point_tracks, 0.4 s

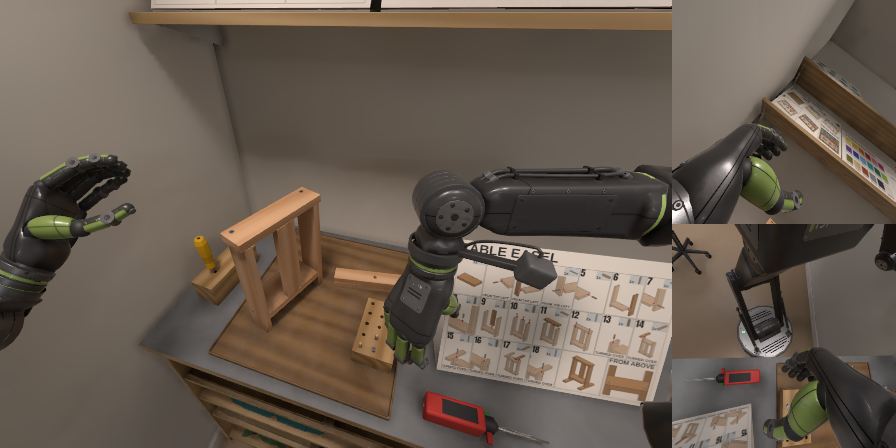R 154 169 415, 46 56 69, -65 74 -17, 72, tips 15 4 124, 21 90 126, 4 90 126, -13 91 122, -27 92 108. L -298 -51 367, 90 -39 19, 43 87 -25, 60, tips 15 -9 125, 21 -84 125, 4 -85 125, -12 -85 122, -27 -87 109. Base. Head -13 38. Camera 638, 0 -79 -61
0: (416.4, 306.7, 0.332)
1: (453.0, 309.8, 0.423)
2: (417.9, 358.4, 0.407)
3: (0.015, 0.004, 0.124)
4: (0.021, 0.090, 0.126)
5: (0.004, 0.090, 0.126)
6: (-0.013, 0.091, 0.122)
7: (-0.027, 0.092, 0.108)
10: (15.3, 220.5, 0.344)
11: (122.0, 211.0, 0.357)
12: (108.3, 161.6, 0.377)
13: (0.015, -0.009, 0.125)
14: (0.021, -0.084, 0.125)
15: (0.004, -0.085, 0.125)
16: (-0.012, -0.085, 0.122)
17: (-0.027, -0.087, 0.109)
base: (0.000, 0.000, 0.000)
head: (-0.222, 0.659)

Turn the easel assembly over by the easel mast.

0: (401.6, 275.3, 0.318)
1: (436.5, 291.8, 0.412)
2: (386.8, 326.7, 0.406)
3: (0.015, 0.003, 0.124)
4: (0.021, 0.091, 0.126)
10: (14.4, 218.7, 0.344)
11: (121.1, 209.7, 0.357)
12: (107.4, 160.0, 0.376)
14: (0.021, -0.085, 0.125)
16: (-0.012, -0.084, 0.122)
